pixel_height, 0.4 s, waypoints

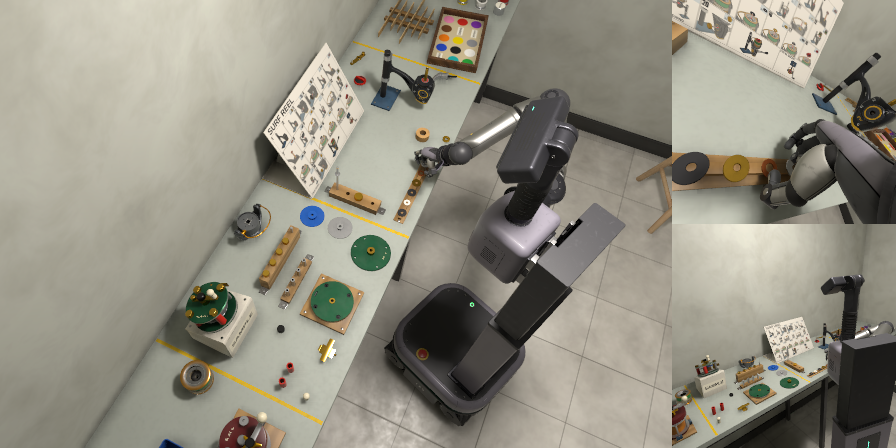R 287 1479 1058, -18 98 -10, -47 0 88, 21, tips 13 16 90, 14 63 92, 5 36 63, -8 34 55. Base. Camera 1515, 0 87 50, 100 0 0

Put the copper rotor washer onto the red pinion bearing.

R420173011500500500501t500500500i500500500m500500500r500500500 B500500500
